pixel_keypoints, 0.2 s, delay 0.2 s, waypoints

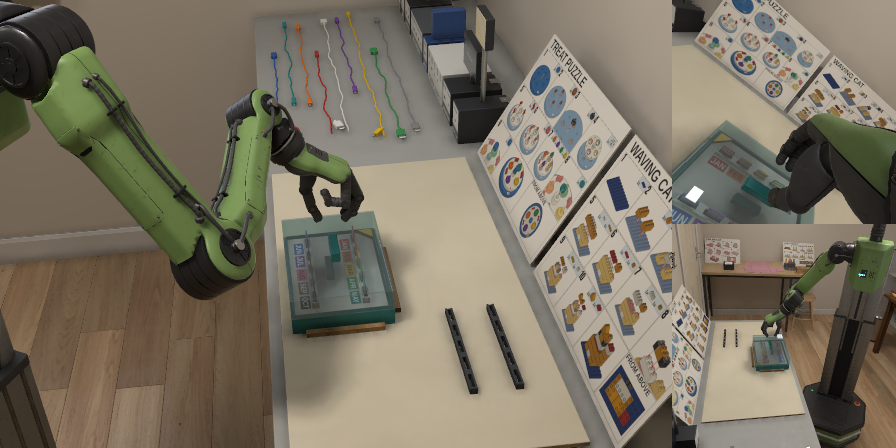R -8 -19 1492, 8 86 50, 99 -11 3, 30, tips 15 25 125, 23 69 125, 6 69 125, -10 40 66. Base. Camera 1789, -5 -83 -55

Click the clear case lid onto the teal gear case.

R488367491480467492507463492t499500500i500500500m500500500r500500500 B500500500
